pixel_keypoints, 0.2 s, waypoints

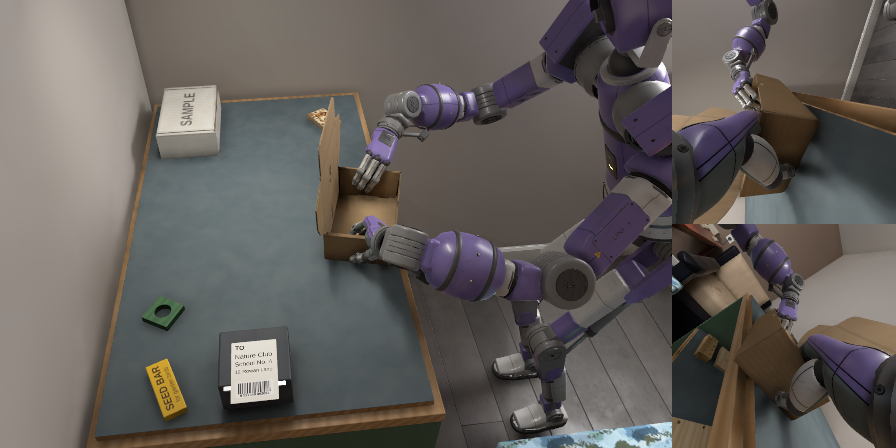R 71 -89 1385, -48 83 30, -12 28 -95, 11, tips 14 34 123, 21 59 123, 4 61 124, -12 64 122. L 40 63 1233, -59 45 67, -21 71 -67, 3, tips 17 -35 123, 21 -53 125, 7 -53 125, -12 -53 122. Base. Camera 1796, 0 -72 -69

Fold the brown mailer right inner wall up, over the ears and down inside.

R554376501528440496528443503t507532485i499487495m500492496r500491496 L554513508517555509519547506t504463481i497524487m499512493r501506497 B500500500
